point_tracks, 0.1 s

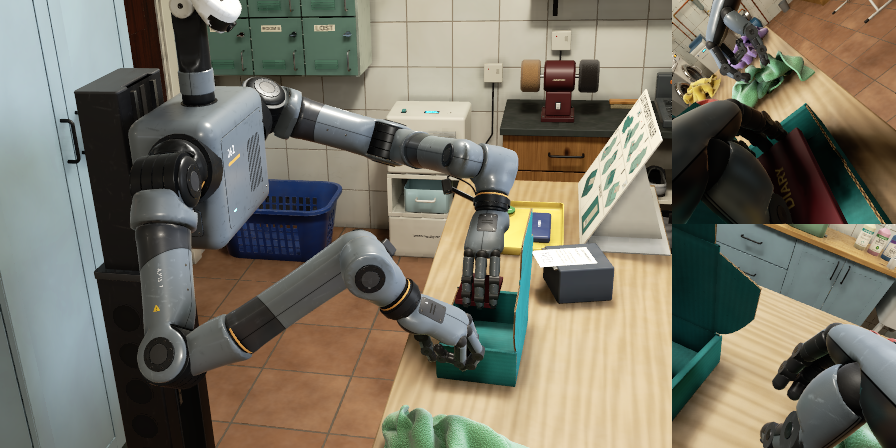R 175 205 1343, 14 75 65, 95 7 -29, 32, tips 17 22 123, 26 71 125, 6 71 124, -13 40 67. L 255 112 1557, 5 93 37, 27 -37 89, 96, tips 16 14 121, 29 -103 124, 6 -103 125, -18 -104 121. Base. Camera 1688, -5 -92 -39
0: (443.0, 301.5, 1.265)
1: (431.0, 352.7, 1.351)
2: (464.4, 356.6, 1.335)
3: (0.017, 0.022, 0.123)
4: (0.026, 0.071, 0.125)
5: (0.006, 0.071, 0.124)
6: (-0.013, 0.040, 0.067)
10: (477.0, 223.3, 1.512)
11: (480.4, 271.3, 1.608)
12: (472.2, 299.3, 1.505)
13: (0.016, 0.014, 0.121)
14: (0.029, -0.103, 0.124)
15: (0.006, -0.103, 0.125)
16: (-0.018, -0.104, 0.121)
base: (0.000, 0.000, 0.000)

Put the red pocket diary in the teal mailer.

0: (443.1, 301.8, 1.265)
1: (431.0, 352.8, 1.351)
2: (464.4, 356.7, 1.336)
3: (0.016, 0.022, 0.123)
4: (0.025, 0.071, 0.125)
6: (-0.013, 0.041, 0.066)
10: (475.9, 228.9, 1.498)
11: (479.4, 278.7, 1.589)
12: (471.4, 304.3, 1.495)
13: (0.017, 0.004, 0.123)
14: (0.030, -0.094, 0.126)
15: (0.006, -0.098, 0.125)
16: (-0.019, -0.102, 0.121)
